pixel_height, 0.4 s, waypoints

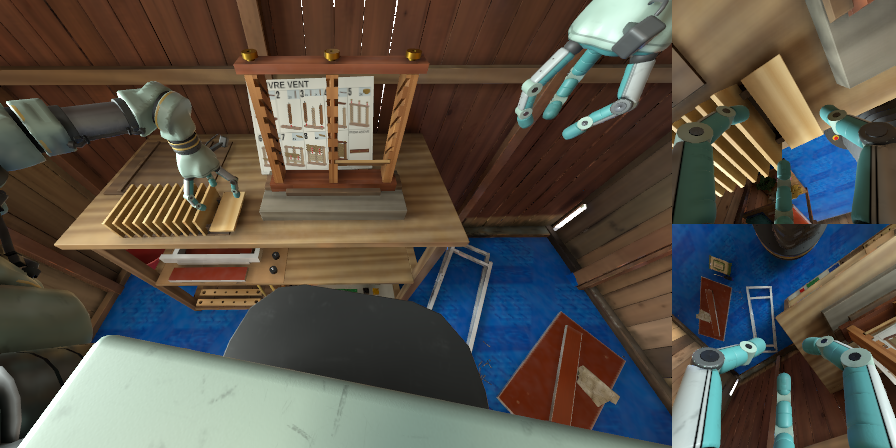R 331 176 337, 1 100 0, -44 1 90, 49, tips 0 -33 147, 28 16 147, -28 16 147. L -337 453 453, 1 100 1, 100 -1 1, 89, tips 0 54 147, 45 -26 147, -45 -26 147. Base. Camera 561, 0 80 61, 100 0 0

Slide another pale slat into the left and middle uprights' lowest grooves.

R551118386500500500501t500499500i500499500m500499500 L217196092499498500520t500509500i509495500m491495500 B500500500
